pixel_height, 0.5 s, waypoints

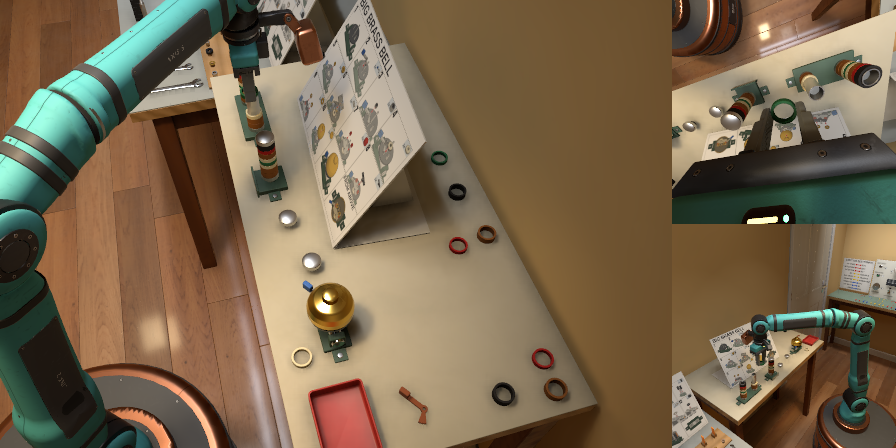R -168 789 889, 0 100 -1, -18 1 98, 33. Camera 959, 0 81 58, 100 0 0

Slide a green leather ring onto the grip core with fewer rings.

R248079142501500500467
